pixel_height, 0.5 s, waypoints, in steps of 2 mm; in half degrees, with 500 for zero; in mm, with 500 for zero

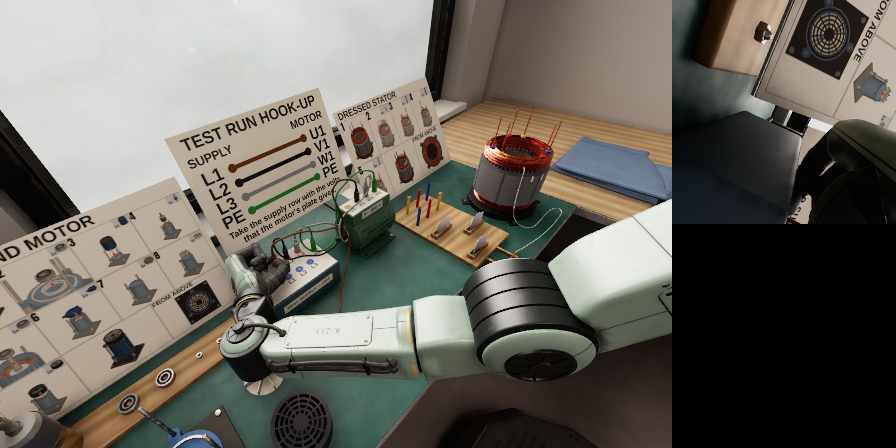R -168 485 461, 41 26 88, -91 0 42, 0, tips 20 41 129, 25 68 131, 8 53 76, -13 51 68. Camera 1362, -4 65 76, 100 7 0

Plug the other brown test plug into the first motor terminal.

R273250449482501508509t502495499i499508500m500499512r500498510
